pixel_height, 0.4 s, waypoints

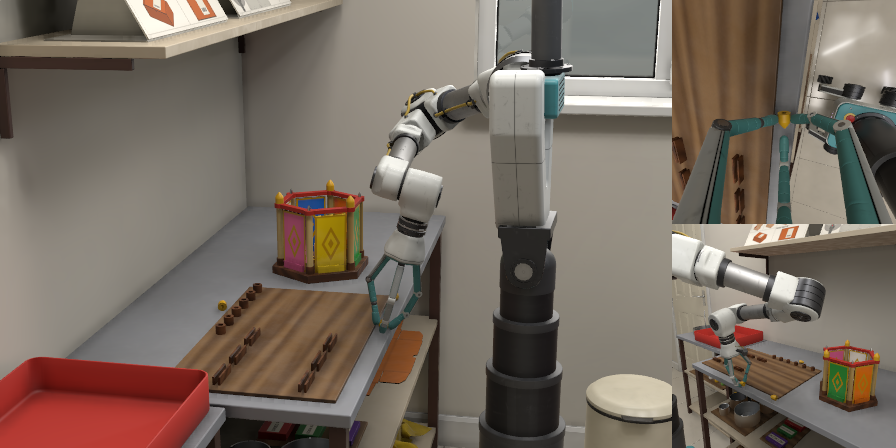R 91 775 2030, -26 97 3, 77 22 -60, 27, tips 0 -16 200, 15 9 200, -22 13 199. Base. Camera 793, 0 27 96, 100 1 0

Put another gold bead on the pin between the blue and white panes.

R383322018501499500484t500504499i495496498m500500500 B500500500
